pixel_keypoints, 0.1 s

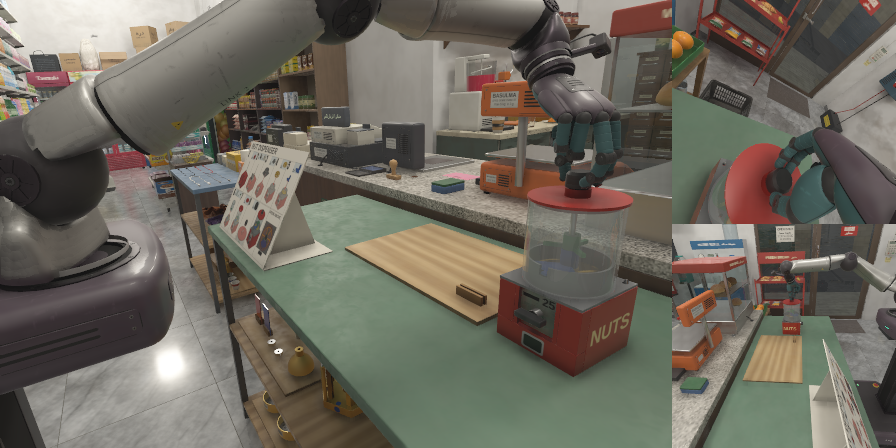R 335 -68 541, 7 95 31, 19 29 -94, 27, tips 12 25 124, 24 67 125, 6 67 125, -10 40 62, -21 39 56. Base. Camera 391, -7 -95 -31

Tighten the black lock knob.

R752286499723421498761427500t501498500i500503500m500502500r500500500l500500500 B500500500
